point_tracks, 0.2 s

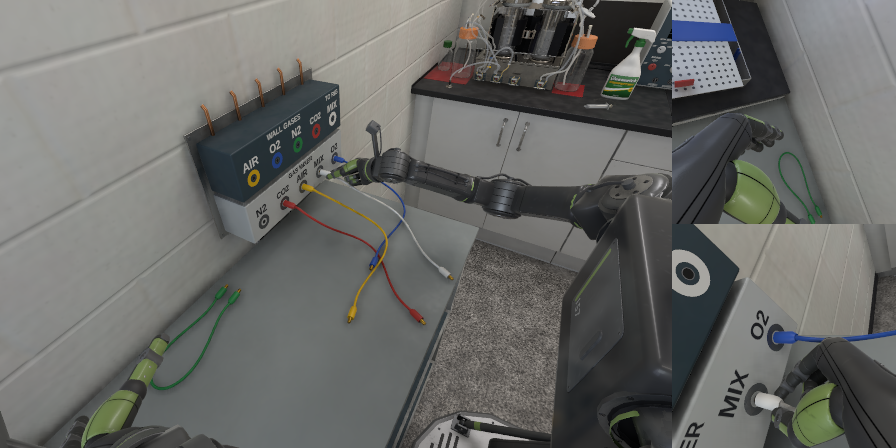R -12 -141 974, -90 21 38, 30 -32 90, 1, tips 11 35 123, 16 56 125, 7 45 63, -10 42 56, -22 42 51. L -219 168 353, -29 -30 91, 66 -75 -3, 96, tips 15 12 123, 21 -106 124, 4 -106 125, -13 -107 122, -28 -104 102. Base. Camera 694, -4 -75 -66
0: (370.6, 161.4, 0.929)
1: (329.4, 173.7, 0.965)
2: (331.7, 172.3, 0.983)
3: (0.011, 0.035, 0.123)
4: (0.016, 0.056, 0.125)
5: (0.007, 0.045, 0.063)
6: (-0.010, 0.042, 0.056)
7: (-0.022, 0.042, 0.051)
10: (73.6, 511.2, 0.243)
11: (157.3, 345.3, 0.351)
12: (84.5, 428.2, 0.355)
13: (0.015, 0.012, 0.123)
14: (0.021, -0.106, 0.124)
15: (0.004, -0.106, 0.125)
16: (-0.013, -0.107, 0.122)
17: (-0.028, -0.104, 0.102)
base: (0.000, 0.000, 0.000)

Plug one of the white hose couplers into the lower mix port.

0: (366.0, 159.6, 0.930)
1: (324.9, 171.7, 0.965)
2: (327.2, 170.4, 0.983)
3: (0.021, 0.072, 0.103)
4: (0.024, 0.018, 0.102)
6: (-0.011, 0.043, 0.055)
10: (73.3, 511.4, 0.243)
11: (157.2, 345.4, 0.351)
12: (84.6, 428.4, 0.355)
